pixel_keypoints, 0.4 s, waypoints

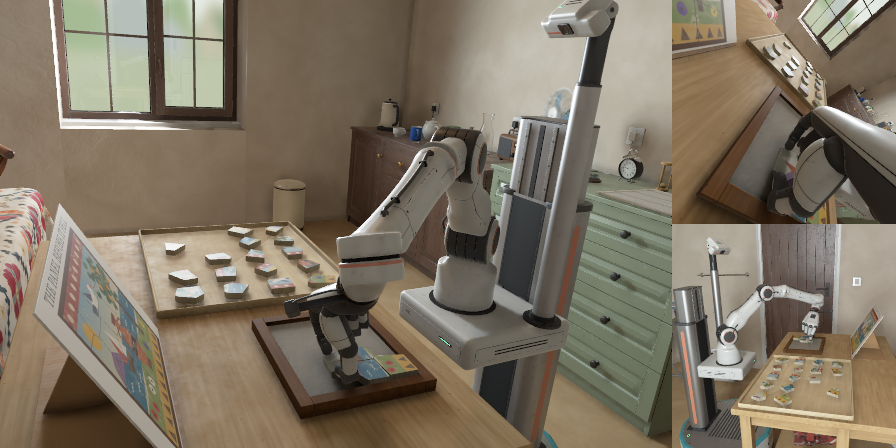R -1 244 920, 8 92 37, -36 -32 88, 28, tips 23 33 155, 24 100 157, 9 63 89, -14 61 79, -31 59 72. Base. Camera 529, 7 -95 -30

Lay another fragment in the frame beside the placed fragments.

R494613497505716495494692500t499496502i499502503m500500501r500500501l501500501 B500500500
